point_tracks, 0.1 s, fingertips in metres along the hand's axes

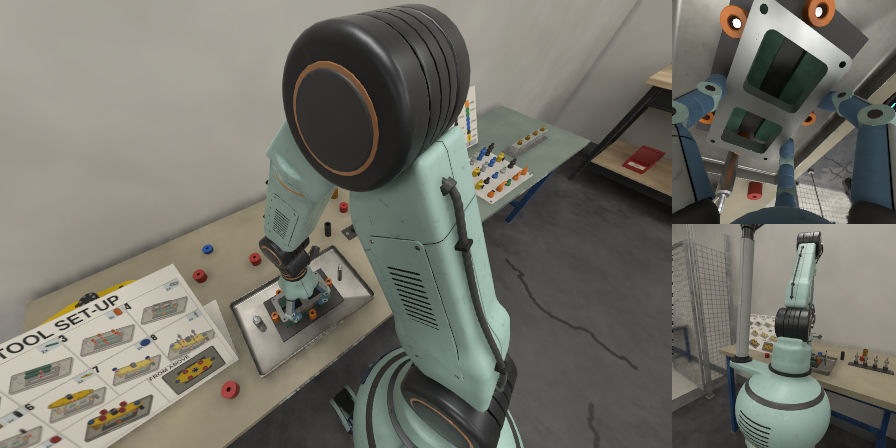R -84 208 656, 7 68 73, 57 57 -58, 83, tips 0 -65 146, 33 25 146, -35 24 146. Base. Camera 694, 0 -64 -77
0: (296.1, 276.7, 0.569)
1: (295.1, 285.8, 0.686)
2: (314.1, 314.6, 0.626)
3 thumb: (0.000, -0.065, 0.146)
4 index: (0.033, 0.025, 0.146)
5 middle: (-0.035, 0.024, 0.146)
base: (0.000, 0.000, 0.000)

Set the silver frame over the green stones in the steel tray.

0: (298.9, 279.3, 0.568)
1: (296.9, 288.2, 0.683)
2: (313.3, 313.4, 0.635)
3 thumb: (0.000, -0.034, 0.144)
4 index: (0.029, 0.002, 0.142)
5 middle: (-0.033, 0.004, 0.143)
